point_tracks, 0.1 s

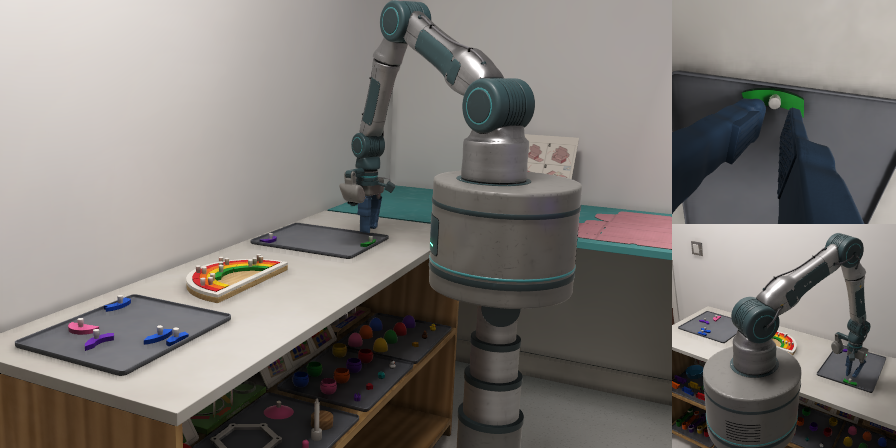R 89 12 2229, -2 98 22, -59 17 -79, 18. Base. Camera 1332, 2 -97 -23
0: (366.0, 187.5, 2.202)
1: (368.6, 226.1, 2.244)
2: (361.4, 228.3, 2.214)
base: (0.000, 0.000, 0.000)

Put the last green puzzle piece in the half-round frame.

0: (366.7, 191.1, 2.208)
1: (369.2, 229.5, 2.250)
2: (362.1, 231.8, 2.220)
